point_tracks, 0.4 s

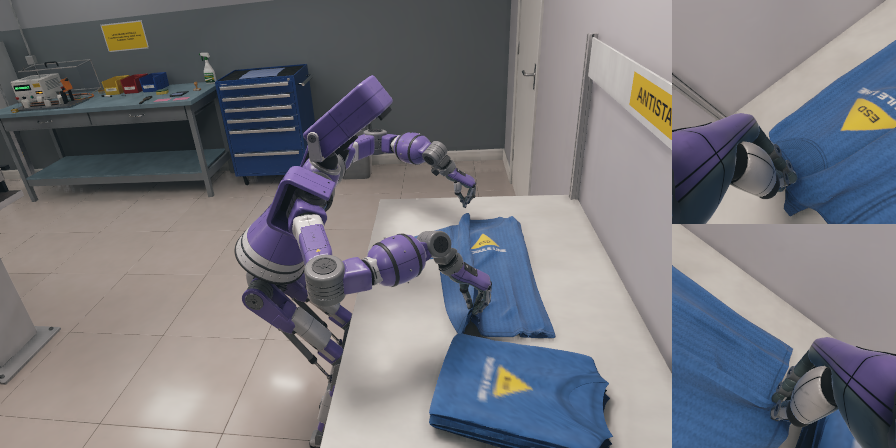R 368 214 1334, 10 88 46, 98 0 -22, 0, tips 16 37 126, 21 52 126, 5 50 127, -13 47 122. L 475 -75 1860, 11 88 46, -98 1 21, 0, tips 14 -49 122, 22 -48 125, 4 -46 123, -13 -47 122. Base. Camera 939, -11 -88 -46
0: (474.6, 265.7, 1.278)
1: (469.6, 303.6, 1.336)
2: (477.4, 303.8, 1.332)
3: (0.016, 0.037, 0.126)
4: (0.021, 0.052, 0.126)
5: (0.005, 0.050, 0.127)
6: (-0.013, 0.047, 0.122)
10: (463.7, 172.7, 1.804)
11: (460.6, 202.8, 1.862)
12: (466.1, 202.7, 1.857)
13: (0.014, -0.049, 0.122)
14: (0.022, -0.048, 0.125)
15: (0.004, -0.046, 0.123)
16: (-0.013, -0.047, 0.122)
base: (0.000, 0.000, 0.000)

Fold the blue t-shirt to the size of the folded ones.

0: (475.4, 265.1, 1.277)
1: (470.4, 303.1, 1.335)
2: (478.3, 303.3, 1.330)
3: (0.022, 0.084, 0.098)
4: (0.018, 0.024, 0.111)
5: (0.005, 0.034, 0.117)
10: (464.3, 172.1, 1.802)
11: (461.2, 202.2, 1.860)
12: (466.8, 202.2, 1.856)
13: (0.015, -0.043, 0.125)
14: (0.021, -0.050, 0.126)
15: (0.004, -0.050, 0.126)
16: (-0.013, -0.051, 0.122)
